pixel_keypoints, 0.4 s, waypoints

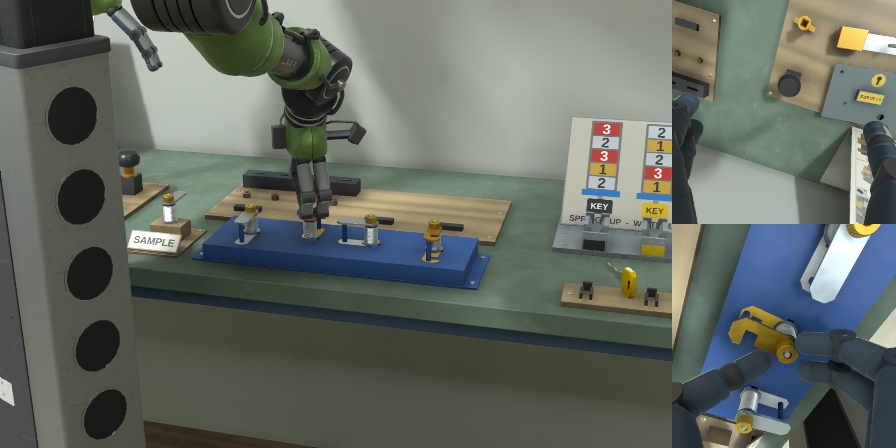R -40 -13 1443, 3 95 32, 26 31 -92, 17, tips 0 -18 129, 12 17 131, -12 16 130. L -363 -252 1629, 16 93 34, -98 11 15, 126, tips 0 75 145, 12 -74 147, -12 -74 147. Base. Camera 552, -1 -94 -35

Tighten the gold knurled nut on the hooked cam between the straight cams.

R479300492476418500486434485t500488501i500511500m500512501 L257154500 B500500500
